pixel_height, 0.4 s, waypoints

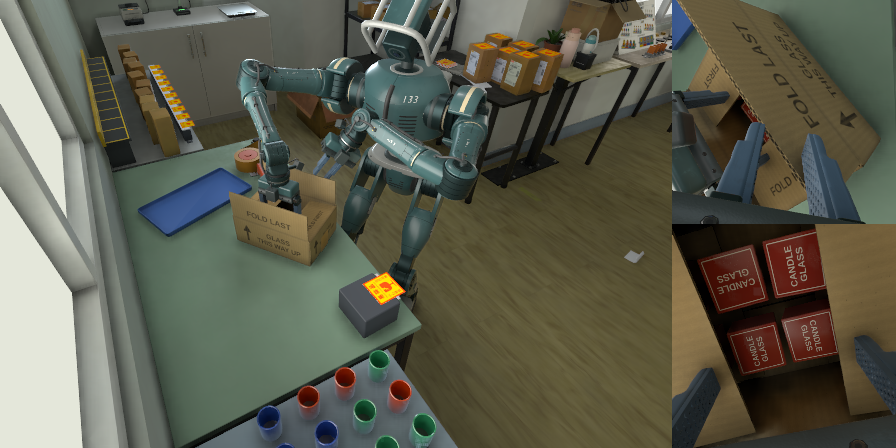R -155 772 916, -1 100 -1, 90 0 -44, 103. L -32 680 997, -58 81 -4, 81 58 7, 30. Base. Camera 880, 1 66 75, 100 -1 0

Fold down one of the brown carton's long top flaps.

R280213107500500500501 L317181184500502500500 B500500500
